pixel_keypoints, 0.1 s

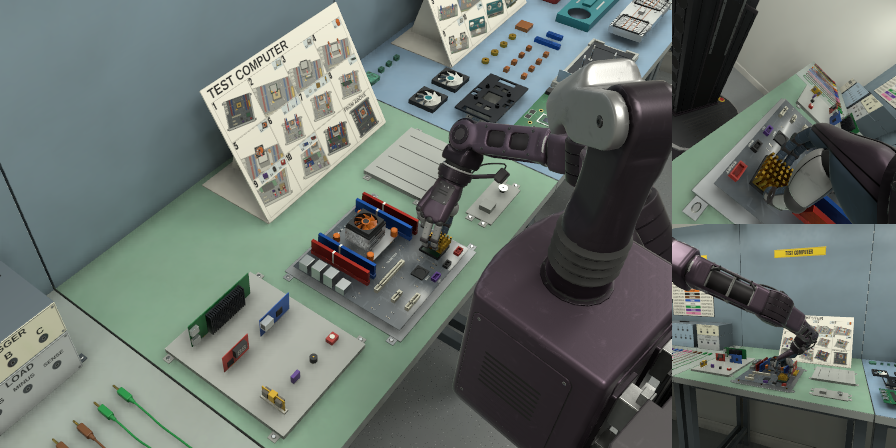R 197 25 1372, -1 70 72, -61 57 -56, 33, tips 13 16 105, 20 62 105, 5 62 105, -9 36 47, -18 35 43. Base. Camera 1043, 0 -70 -72

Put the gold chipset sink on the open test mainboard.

R607451501606511498595527504t501519496i499490498m500491498r500500500l500500500 B500500500
